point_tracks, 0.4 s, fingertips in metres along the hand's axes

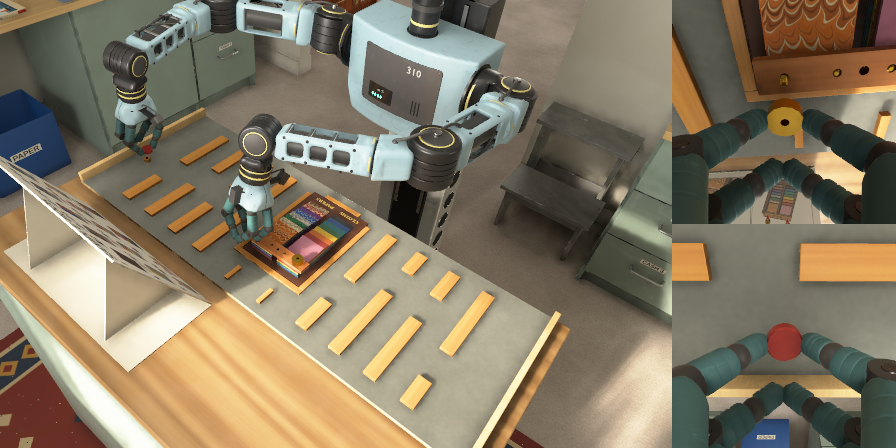R -463 -192 1248, -13 66 74, -61 54 -58, 18, tips 18 -17 131, 19 18 131, -19 6 127, -19 -7 127. L -184 20 1059, -23 80 56, 71 53 -46, 18, tips 19 18 131, 19 -17 131, -19 -7 127, -19 6 127. Base. Camera 862, 6 -70 -71
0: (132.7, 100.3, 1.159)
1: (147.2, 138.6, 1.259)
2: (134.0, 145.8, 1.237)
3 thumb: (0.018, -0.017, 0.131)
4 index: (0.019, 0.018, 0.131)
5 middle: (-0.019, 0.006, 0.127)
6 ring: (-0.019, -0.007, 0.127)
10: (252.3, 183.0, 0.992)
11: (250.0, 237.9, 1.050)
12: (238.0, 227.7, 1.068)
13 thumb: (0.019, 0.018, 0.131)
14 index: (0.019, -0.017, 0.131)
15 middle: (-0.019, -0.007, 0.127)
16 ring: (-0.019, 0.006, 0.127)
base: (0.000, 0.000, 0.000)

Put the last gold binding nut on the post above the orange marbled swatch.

0: (132.6, 100.3, 1.159)
1: (144.7, 139.9, 1.255)
2: (136.5, 144.4, 1.241)
3 thumb: (0.018, -0.005, 0.127)
4 index: (0.019, 0.000, 0.124)
5 middle: (-0.019, 0.001, 0.125)
6 ring: (-0.019, -0.003, 0.125)
10: (259.3, 178.4, 1.001)
11: (254.3, 231.2, 1.063)
12: (246.9, 225.0, 1.074)
13 thumb: (0.019, 0.007, 0.127)
14 index: (0.019, 0.000, 0.125)
15 middle: (-0.019, -0.002, 0.125)
16 ring: (-0.019, 0.001, 0.125)
